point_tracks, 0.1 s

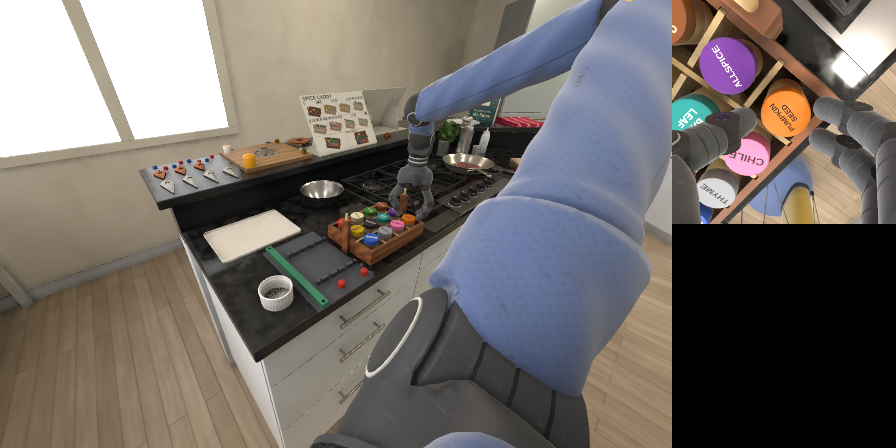R 264 -43 937, 0 85 53, 97 12 -21, 48, tips 0 -36 176, 15 35 178, -15 34 178. Base. Head -59 31. Camera 543, 0 -85 -52
0: (413.4, 179.7, 0.873)
1: (398.6, 209.9, 0.944)
2: (417.9, 212.0, 0.930)
3: (0.000, -0.036, 0.176)
4: (0.015, 0.035, 0.178)
5: (-0.015, 0.034, 0.178)
base: (0.000, 0.000, 0.000)
head: (-1.027, 0.544)

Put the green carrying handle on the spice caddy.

0: (413.4, 169.2, 0.851)
1: (397.0, 200.8, 0.922)
2: (419.5, 203.1, 0.907)
3: (0.000, -0.040, 0.176)
4: (0.015, 0.040, 0.178)
5: (-0.015, 0.039, 0.178)
